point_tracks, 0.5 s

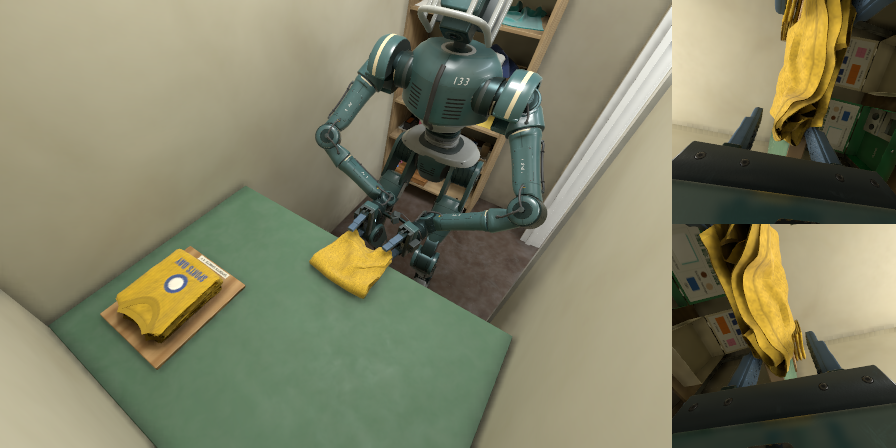R 50 35 1114, -60 57 -57, 5 -68 -73, 59. L 151 94 1061, -75 47 -46, -4 67 74, 58. Base. Camera 1633, 3 -68 -73
0: (370.5, 213.5, 1.182)
1: (349.5, 241.9, 1.143)
2: (351.4, 225.7, 1.085)
10: (409.7, 234.6, 1.116)
11: (382.3, 261.0, 1.090)
12: (386.0, 245.6, 1.032)
base: (0.000, 0.000, 0.000)

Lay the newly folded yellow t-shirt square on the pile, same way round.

0: (370.3, 215.2, 1.188)
1: (349.6, 241.8, 1.142)
2: (351.1, 229.4, 1.098)
10: (409.1, 236.4, 1.122)
11: (382.2, 261.1, 1.089)
12: (385.0, 249.3, 1.044)
